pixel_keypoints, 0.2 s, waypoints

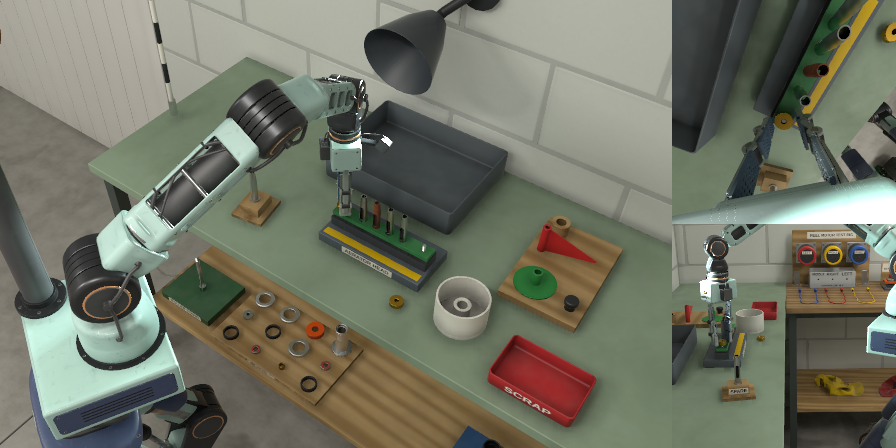R 18 -53 1633, 0 69 72, 9 72 -69, 39. Base. Camera 2025, -1 -70 -71

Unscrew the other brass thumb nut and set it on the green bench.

R507400500512449499501474501 B500500500
